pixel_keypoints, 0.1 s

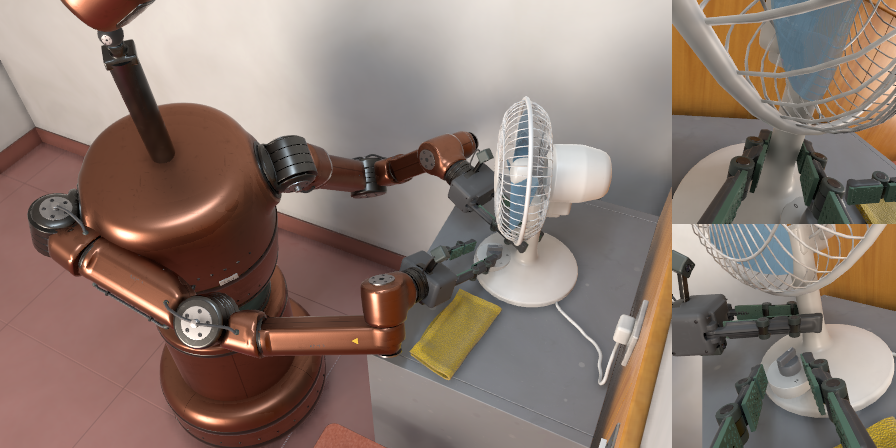R 285 63 1263, 76 -26 60, 63 51 -58, 44. L 383 26 1265, 59 67 -45, -81 46 -36, 33. Camera 1839, -9 -70 -71

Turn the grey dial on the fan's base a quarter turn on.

R606564510634527509657554509 L645458500683520504690512494
